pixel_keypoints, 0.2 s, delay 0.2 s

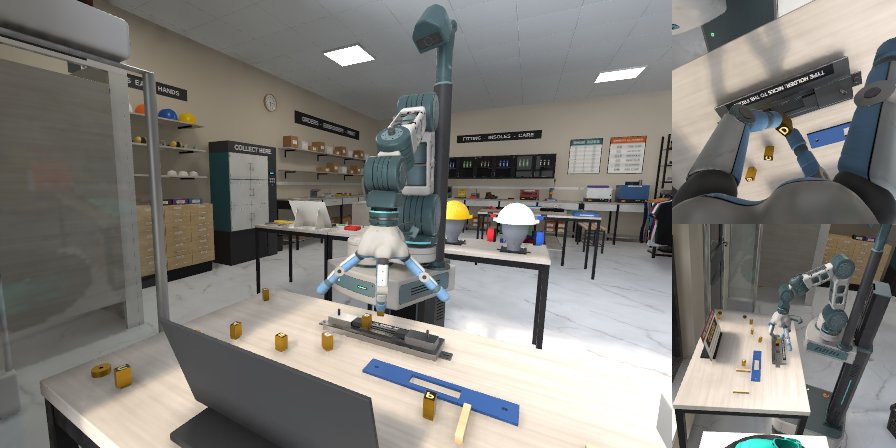R 93 159 660, -2 99 13, -12 12 -98, 15, tips 0 -17 156, 126 0 136, 0 17 157, -124 0 137. Base. Camera 324, 1 -99 -12

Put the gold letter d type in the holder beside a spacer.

R558543486557626473554631499t500506497i500500500m500489495r498500498 B500500500
